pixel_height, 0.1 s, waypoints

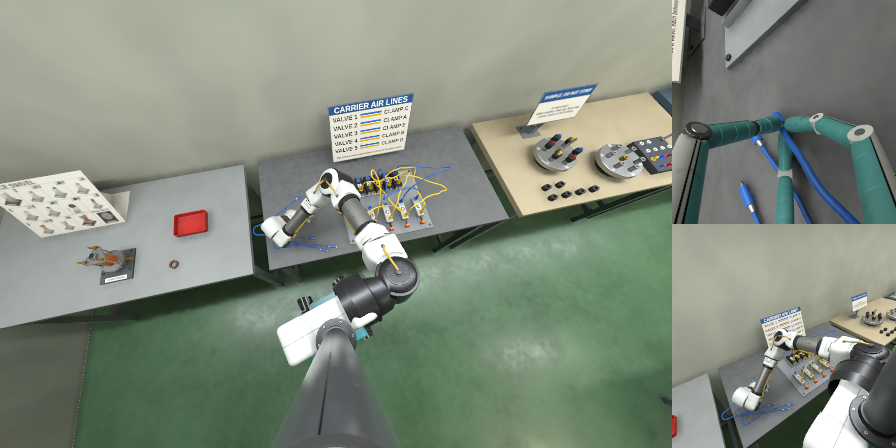R -130 1113 515, 51 62 59, -41 78 -47, 4, tips 0 -9 200, 6 4 200, -6 5 200. Base. Head -28 69. Camera 1141, 0 93 36, 100 0 0

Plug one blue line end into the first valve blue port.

R311208027500500500496t500503499i496497498m503497499 B500500500 E501500
